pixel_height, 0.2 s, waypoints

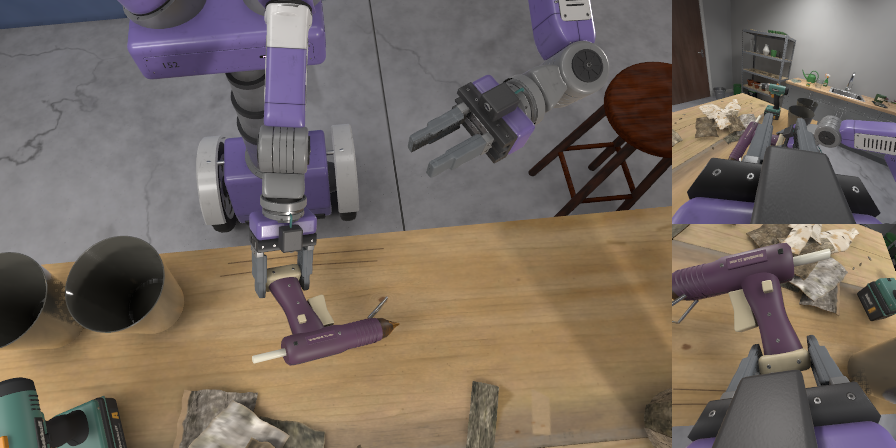R -108 749 193, -7 69 -72, -90 -36 -25, 63. L 100 515 298, -87 1 -50, -50 0 87, 32. Camera 864, -3 93 37, 100 3 0

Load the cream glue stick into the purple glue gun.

R283285099510509488490 L427152348
